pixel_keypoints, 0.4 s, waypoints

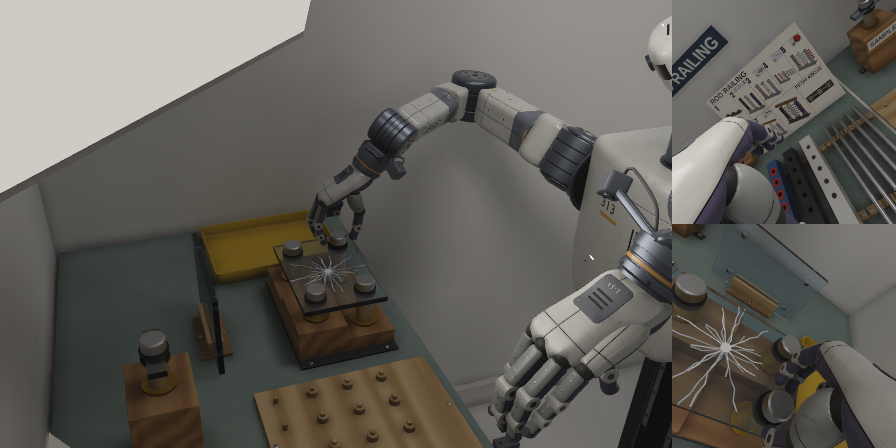R 4 21 1300, 0 87 50, -98 9 -16, 43, tips 15 18 124, 24 76 125, 7 75 126, -10 40 66, -22 39 59. L 207 162 637, -1 87 50, 96 -14 26, 96, tips 15 12 123, 21 -106 124, 4 -106 125, -13 -107 122, -28 -104 102. Base. Camera 1596, 0 -87 -50

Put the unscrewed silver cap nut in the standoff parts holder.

R500430500511522483489507517t500500500i500500500m500500500r500500500l501500500 L741602500 B500500500
